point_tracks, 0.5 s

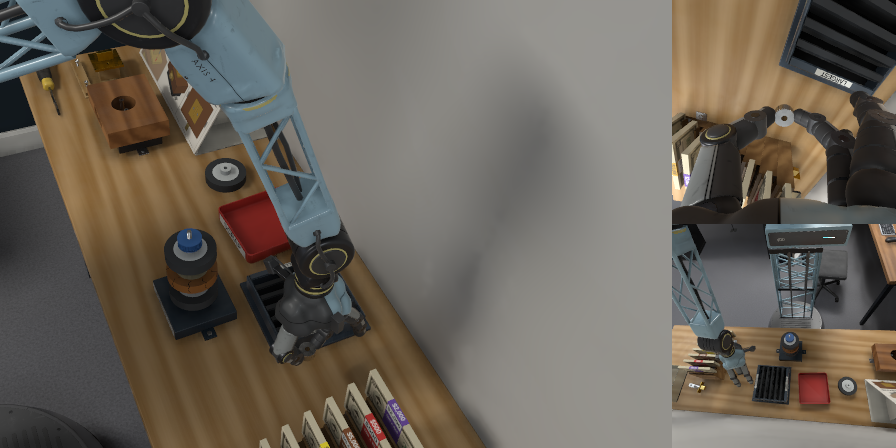R -48 205 1211, -9 66 74, 72 -47 51, 21, tips 0 -23 175, 30 94 177, 0 21 178, -30 95 176. Camera 1944, 9 -67 -74
0: (310.6, 304.2, 1.122)
1: (296.9, 352.7, 1.201)
2: (315.0, 339.2, 1.222)
3: (0.000, -0.023, 0.175)
4: (0.030, 0.094, 0.177)
5: (0.000, 0.021, 0.178)
6: (-0.030, 0.095, 0.176)

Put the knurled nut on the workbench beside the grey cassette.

0: (309.8, 332.4, 1.173)
1: (298.6, 371.9, 1.259)
2: (312.9, 369.3, 1.265)
3: (0.000, -0.006, 0.168)
4: (0.030, 0.095, 0.176)
5: (0.000, -0.007, 0.165)
6: (-0.030, 0.096, 0.176)
